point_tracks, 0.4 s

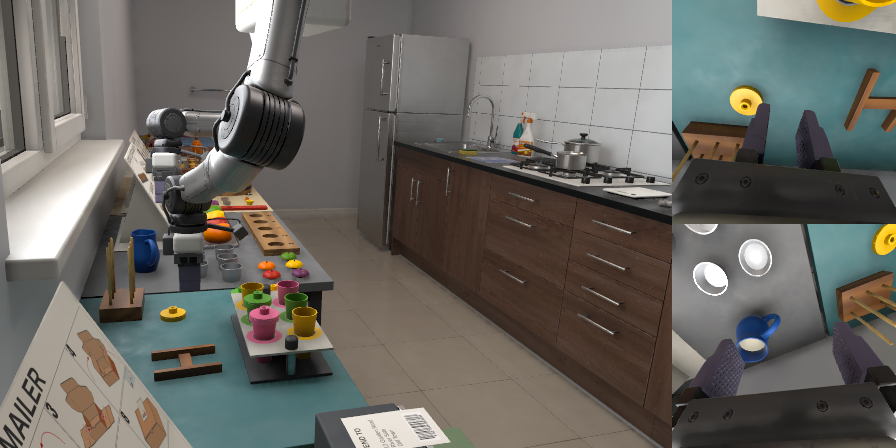R -403 -65 1349, -1 100 9, 13 9 -99, 94. L -286 111 1103, -4 97 24, 21 24 -95, 30. Base. Camera 1262, 4 -97 -24
0: (166.0, 145.5, 1.338)
1: (170.8, 195.0, 1.406)
2: (162.8, 197.2, 1.293)
10: (187.6, 220.3, 1.075)
11: (188.7, 284.2, 1.079)
12: (189.6, 275.6, 1.127)
base: (0.000, 0.000, 0.000)

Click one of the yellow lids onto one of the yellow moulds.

0: (166.1, 145.5, 1.338)
1: (170.9, 195.0, 1.406)
2: (162.9, 197.2, 1.293)
10: (169.3, 231.3, 1.123)
11: (170.4, 292.4, 1.128)
12: (172.0, 283.8, 1.176)
